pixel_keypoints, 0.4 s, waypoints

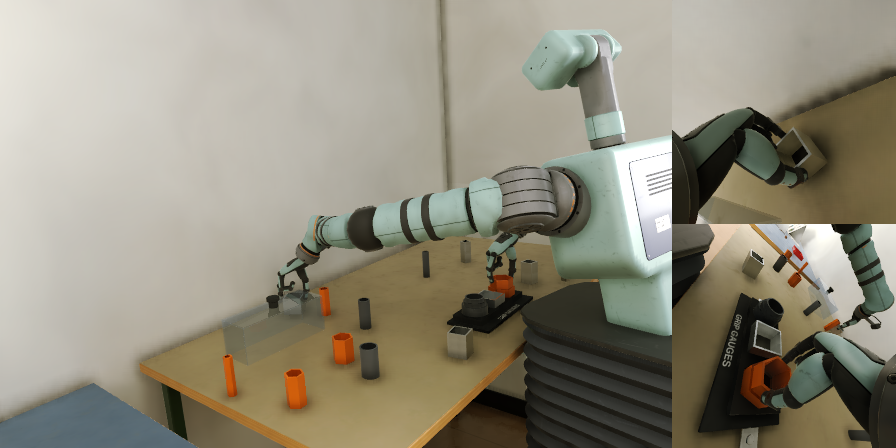R 418 135 1343, 9 98 19, -95 14 -28, 29, tips 12 11 105, 13 66 105, 5 38 53. L -113 191 1407, 9 98 20, 98 -5 -20, 33, tips 12 -9 104, 13 -72 106, 5 -37 62. Base. Camera 507, -8 -98 -20

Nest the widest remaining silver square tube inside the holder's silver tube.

R661516501668583500657586503t501514498i501487498m500500500 L452540500465605501448606500t500496500i500503500m500500500 B500500500
